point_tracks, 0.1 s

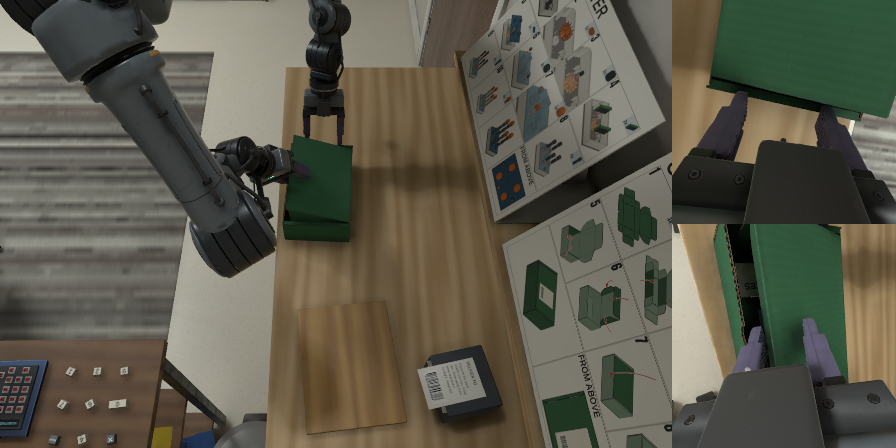R -91 -114 1157, 50 9 86, 84 -28 -46, 38. L -32 -215 1250, -2 82 57, -100 0 -4, 70. Base. Camera 1831, 1 -51 -86
0: (264.0, 164.2, 1.054)
1: (286.2, 178.3, 1.170)
2: (306.2, 170.2, 1.144)
10: (323.0, 91.7, 1.181)
11: (304.5, 137.7, 1.248)
12: (340.4, 138.1, 1.252)
base: (0.000, 0.000, 0.000)

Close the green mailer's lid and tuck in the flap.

0: (266.7, 164.0, 1.050)
1: (281.3, 180.0, 1.172)
2: (307.2, 171.8, 1.146)
10: (321.5, 93.7, 1.186)
11: (304.1, 139.4, 1.255)
12: (339.8, 139.3, 1.257)
